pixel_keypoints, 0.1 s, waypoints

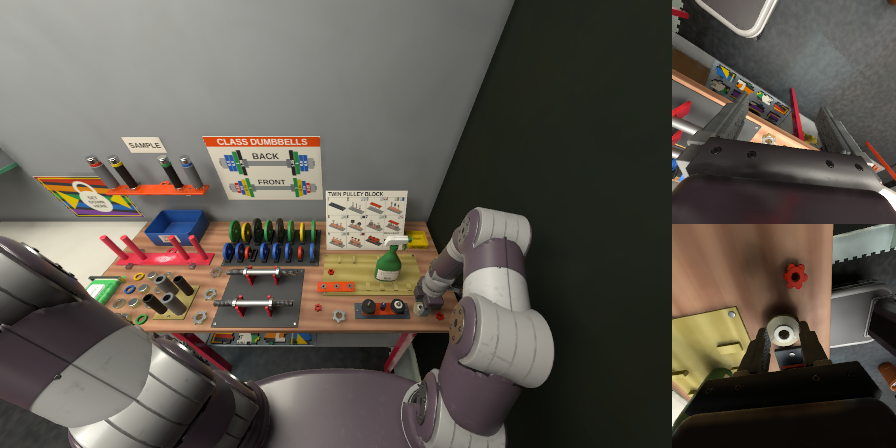R 302 290 789, 0 71 70, -1 70 -71, 41. L -402 356 548, 0 71 70, -91 30 -30, 94. Base. Camera 1541, 0 -71 -70

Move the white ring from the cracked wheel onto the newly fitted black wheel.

R594595499584617481585625518 L306693500309733500361698500 B500500500
